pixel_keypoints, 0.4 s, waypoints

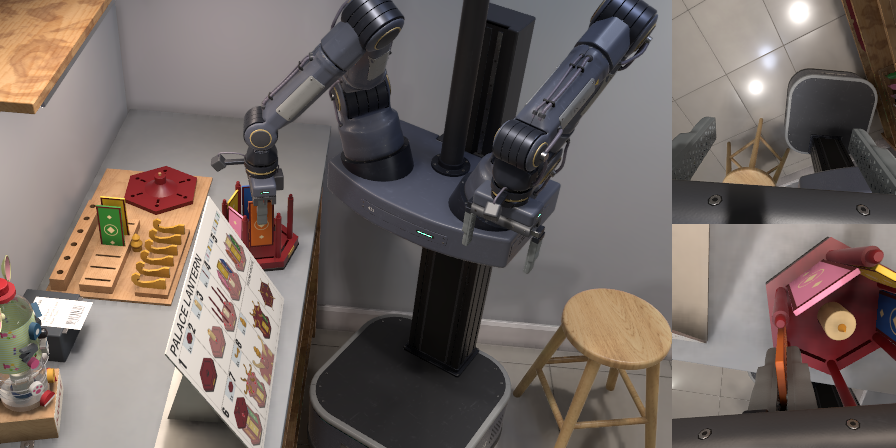R -158 -15 1870, -5 78 63, -20 -62 76, 4. L 286 48 1551, -5 78 62, -82 -39 43, 110. Base. Camera 1292, 5 -78 -62

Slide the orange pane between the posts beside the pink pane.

R425436510426507511424500508 L671458500627517500693562500 B500500500
